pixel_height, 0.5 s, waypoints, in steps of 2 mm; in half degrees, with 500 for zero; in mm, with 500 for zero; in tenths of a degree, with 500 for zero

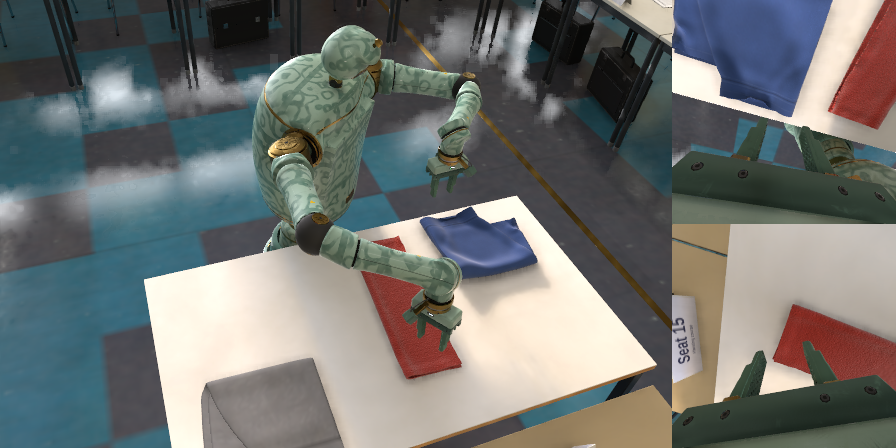R 279 1205 843, 4 99 -10, -75 10 65, 52. L 363 1180 1359, 0 100 1, -92 0 -39, 45. Base. Camera 2150, 3 70 71, 100 -4 0

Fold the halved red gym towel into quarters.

R431338472500500501500 L441189485 B532522500
